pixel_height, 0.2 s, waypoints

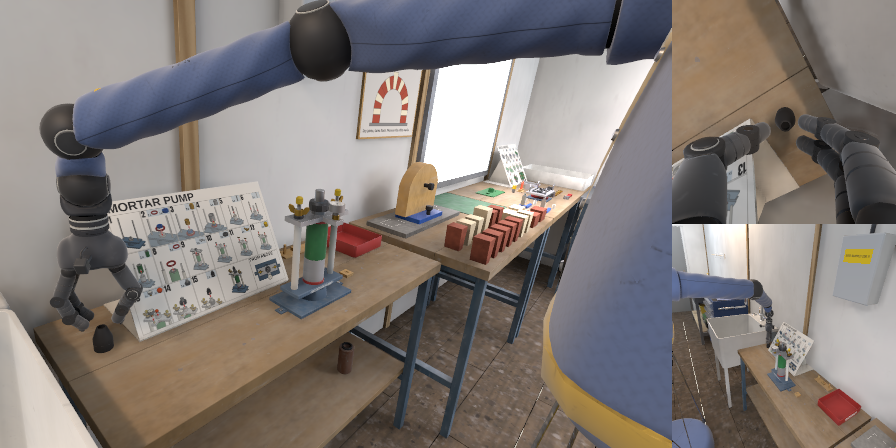R -422 452 641, 0 100 -1, -96 0 -26, 34, tips 0 -29 176, 15 28 178, -15 28 178. Base. Camera 528, 3 33 94, 100 -9 0

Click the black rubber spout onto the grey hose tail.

R101322058500501499505t500498500i500503500m500503500 B500500500
